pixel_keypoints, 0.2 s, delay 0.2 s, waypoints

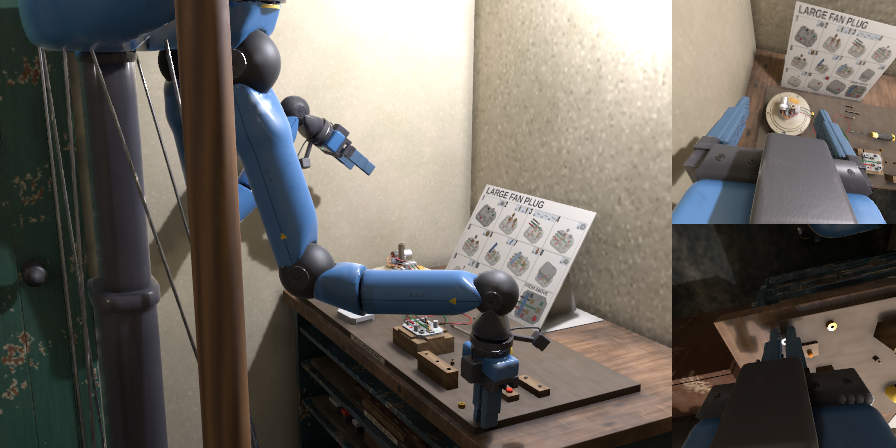R 251 324 1274, -1 96 29, -41 -27 87, 11. L 58 -147 1906, 71 54 45, 41 20 -89, 94. Base. Camera 638, -2 -97 -23

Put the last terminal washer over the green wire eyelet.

R654693496652794502643782498 L488368500532416500512407500 B500500500
